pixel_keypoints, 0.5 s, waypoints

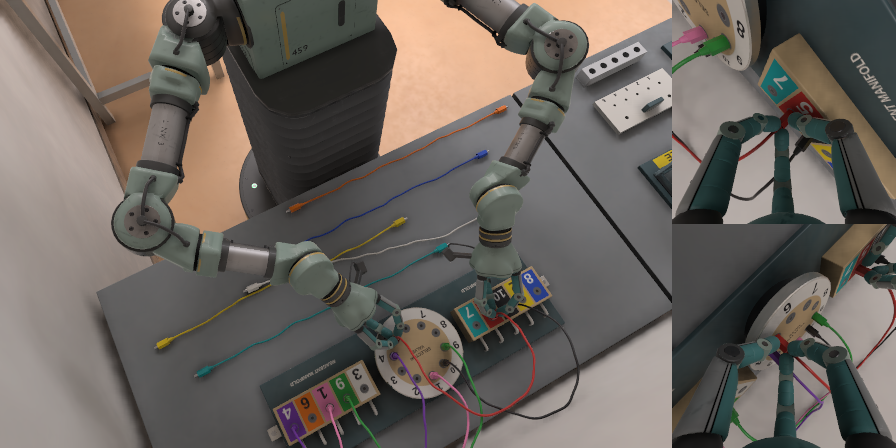R 110 219 961, 68 60 42, 51 2 -86, 10, tips 0 -14 147, 8 9 144, -10 9 145. L 319 171 978, 11 92 36, -11 -35 93, 9, tips 0 14 146, 9 -8 144, -9 -8 144. Base. Camera 1868, 0 -35 -94

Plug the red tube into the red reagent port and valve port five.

R517619494552664492559667502t500501499i489491493m512488491 L659550496655625495659633504t500501500i487509492m514510491 B500500500
